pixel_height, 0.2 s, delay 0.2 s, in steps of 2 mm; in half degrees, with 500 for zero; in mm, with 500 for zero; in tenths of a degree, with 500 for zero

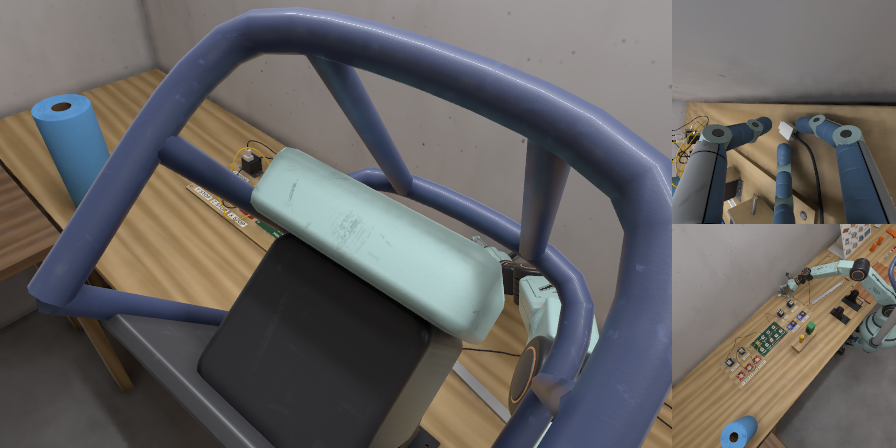R 348 790 724, -18 60 78, 14 80 -58, 32, tips 0 -24 146, 20 12 146, -20 12 146. Base. Camera 1679, 3 69 73, 100 -4 0

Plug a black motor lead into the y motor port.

R464257443500499500501i500500500m499500500 B500500500
